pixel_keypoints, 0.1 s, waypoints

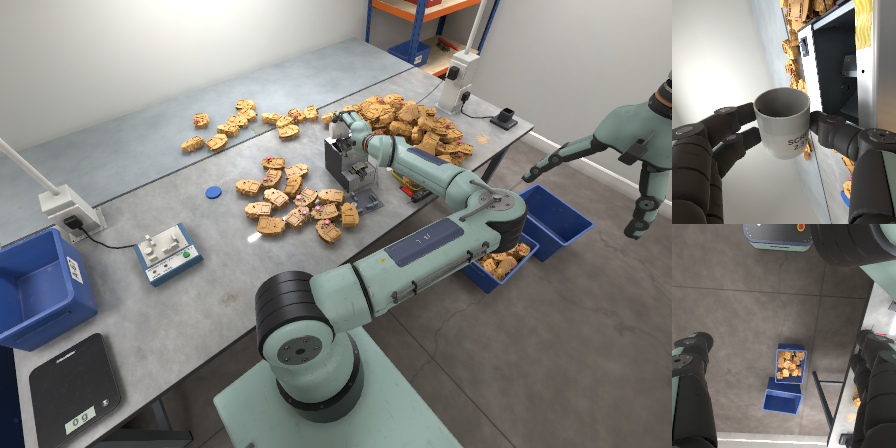R 454 -49 528, 0 60 80, -62 -63 47, 152, tips 0 -92 177, 15 90 178, -15 90 178. L 15 -328 1007, -50 -46 74, 3 84 54, 50, tips 0 36 176, 15 -36 178, -15 -36 178. Camera 827, 0 -60 -80

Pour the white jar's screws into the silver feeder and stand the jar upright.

R798379499 L525374508503371498507347511t500489498i500508498m500510498
